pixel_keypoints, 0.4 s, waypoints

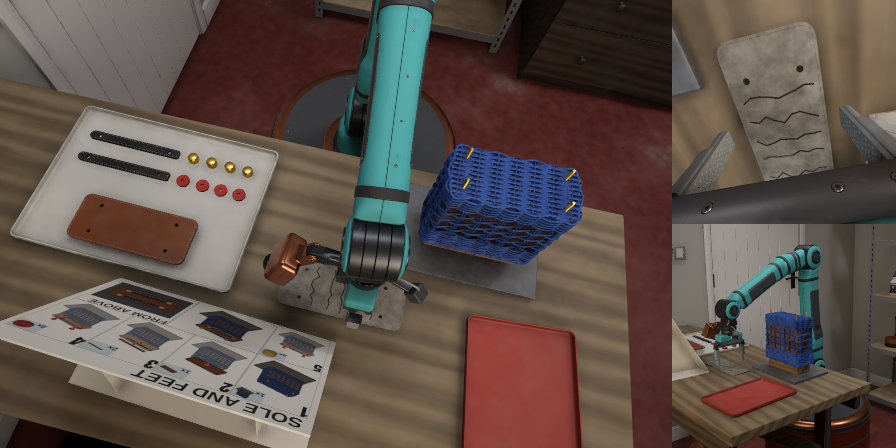R 42 123 810, -5 40 91, -23 89 -40, 110. Base. Camera 826, 5 -40 -91

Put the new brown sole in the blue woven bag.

R479525426488512438468617434 B500500500
